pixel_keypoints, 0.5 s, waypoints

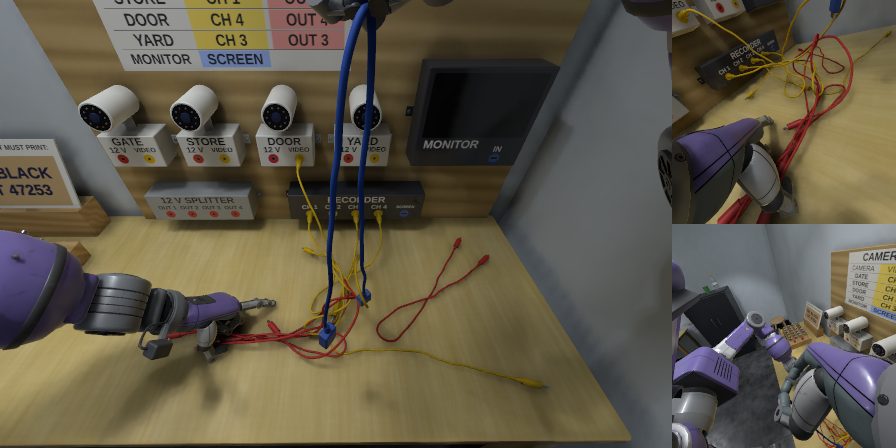R 11 -86 123, -24 97 -1, -85 -20 48, 0, tips 18 38 107, 19 51 108, 7 45 62, -10 43 56. L -192 224 528, 12 85 51, -58 48 -66, 52, tips 17 -27 106, 26 -143 97, 6 -43 74, -10 -40 66. Base. Head 0 43. Camera 515, 0 -74 -68

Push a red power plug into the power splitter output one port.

R583052489541190496500201497t500507496i501493495m500500500r500500500 L376608501382697505411657497t500499501m500500500r500500499 B500500500
